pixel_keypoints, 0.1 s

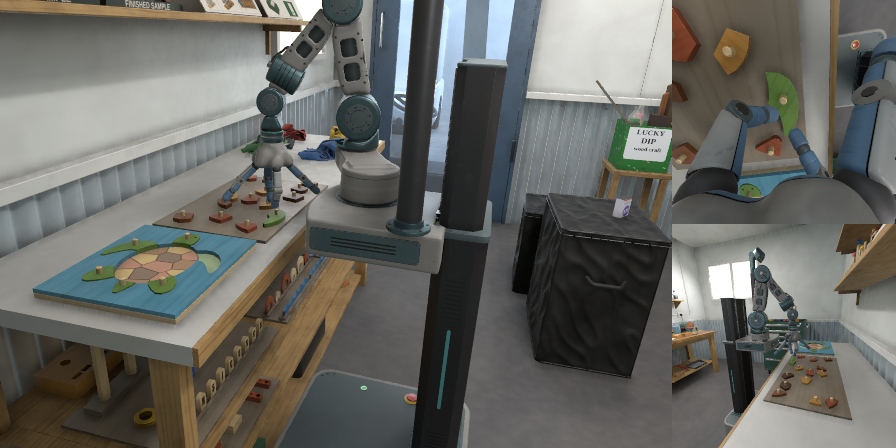R -172 -68 1359, -3 93 36, 34 34 -87, 26, tips 0 -23 158, 124 0 138, 0 23 157, -124 0 138. Base. Camera 1309, 3 -93 -36

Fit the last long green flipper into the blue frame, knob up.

R440396514437456517442464511t500500500i500500500m500500500r500500500 B500500500
